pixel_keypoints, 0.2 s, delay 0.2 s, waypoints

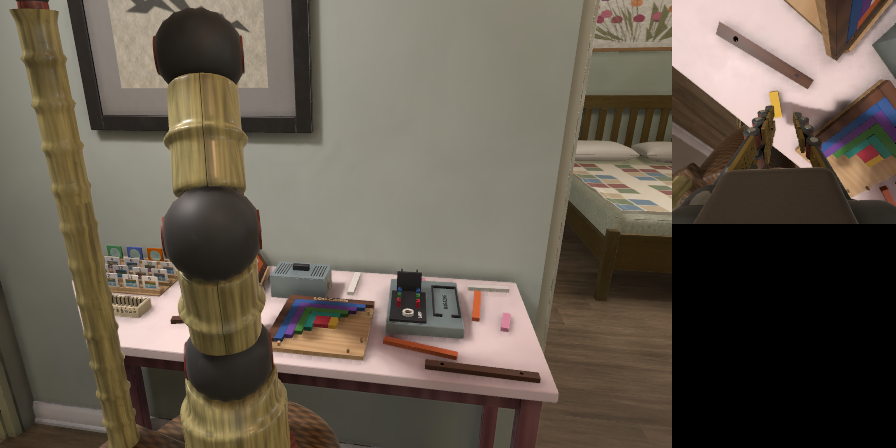R -235 189 1056, 0 95 31, 81 -18 56, 30. Base. Camera 596, -1 -94 -33

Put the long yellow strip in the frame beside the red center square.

R384561505378639504399628507 B501500500
